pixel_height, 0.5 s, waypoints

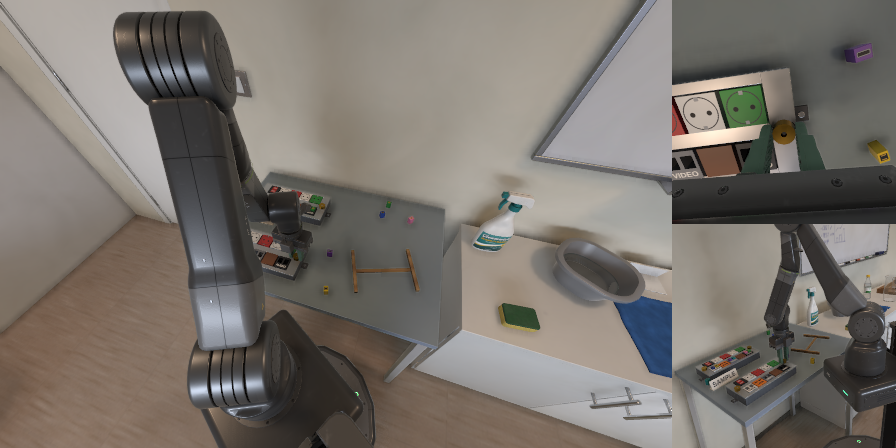R -129 680 440, 0 100 -1, 93 0 -36, 23. Base. Head -43 50. Camera 737, 0 76 64, 100 0 0

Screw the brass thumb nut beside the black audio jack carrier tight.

R296254056500626499494 B501500500
